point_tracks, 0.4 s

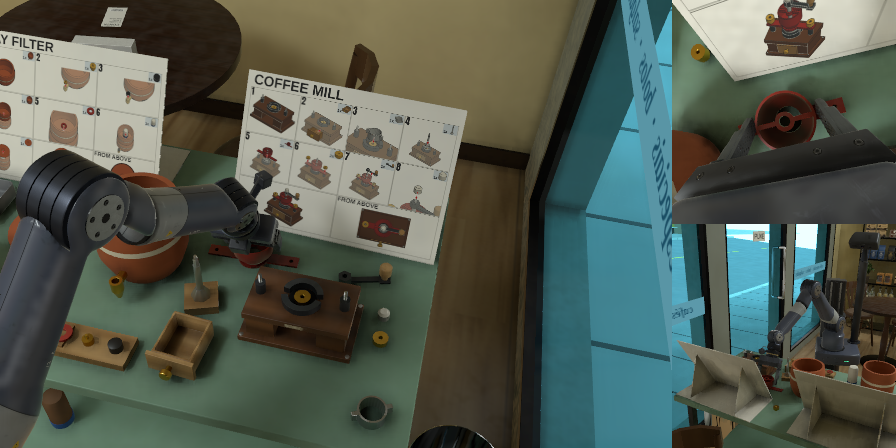R -158 33 1300, 4 28 96, 98 16 -9, 86. Base. Camera 995, 4 -70 -71
0: (240.6, 222.3, 1.185)
1: (224.7, 235.7, 1.305)
2: (279.1, 244.7, 1.295)
base: (0.000, 0.000, 0.000)

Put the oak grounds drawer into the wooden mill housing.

0: (232.9, 202.3, 1.126)
1: (217.4, 217.7, 1.247)
2: (274.2, 227.0, 1.236)
